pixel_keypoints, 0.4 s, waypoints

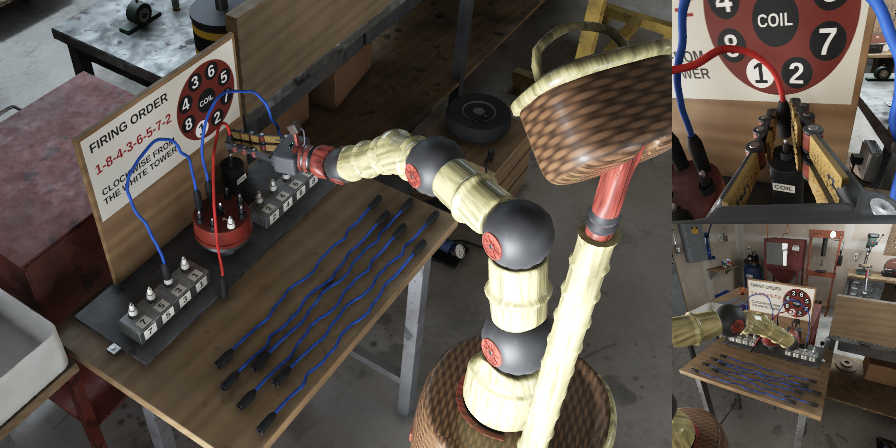R -239 -195 1950, -91 -22 34, 40 -65 65, 16. Base. Camera 1440, 0 -71 -70

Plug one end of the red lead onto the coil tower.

R442392501395381503399373498 B500500500
